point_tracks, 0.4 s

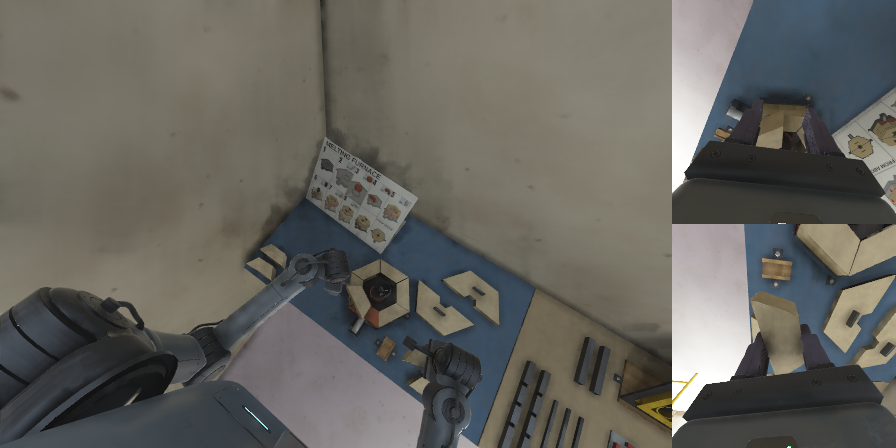R 256 384 723, 1 42 91, 32 -86 40, 45. L -1 194 843, 0 42 91, 20 -89 41, 57. Base. Camera 1018, 0 -41 -91
0: (441.2, 361.6, 0.614)
1: (423.4, 370.9, 0.710)
2: (427.4, 346.4, 0.736)
10: (334.5, 273.1, 0.734)
11: (337.0, 270.6, 0.859)
12: (332.3, 293.4, 0.827)
base: (0.000, 0.000, 0.000)

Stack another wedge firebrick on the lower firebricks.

0: (406.8, 324.5, 0.649)
1: (395.8, 336.3, 0.747)
2: (397.0, 317.3, 0.769)
10: (315.3, 263.2, 0.756)
11: (313.5, 262.8, 0.880)
12: (322.4, 283.1, 0.851)
